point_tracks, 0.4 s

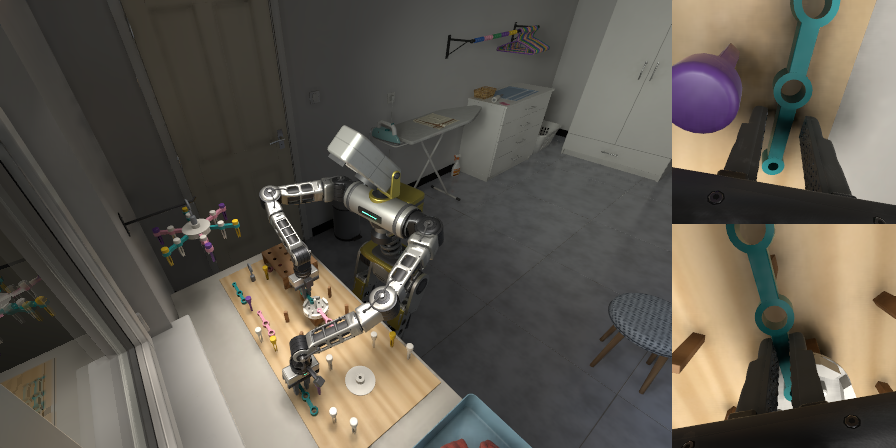R -120 287 1340, 6 81 59, 81 -38 45, 11. L -116 550 1098, -4 84 54, -83 26 -48, 28. Base. Camera 1113, -6 -80 -59
0: (302.3, 272.1, 1.269)
1: (302.4, 294.9, 1.333)
2: (308.8, 291.3, 1.347)
10: (299.9, 365.2, 1.034)
11: (294.0, 390.6, 1.087)
12: (306.6, 383.3, 1.110)
base: (0.000, 0.000, 0.000)

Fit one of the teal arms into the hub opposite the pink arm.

0: (302.5, 273.2, 1.273)
1: (303.7, 295.3, 1.339)
2: (307.9, 293.0, 1.348)
10: (300.0, 365.5, 1.035)
11: (294.0, 390.9, 1.088)
12: (306.6, 383.6, 1.111)
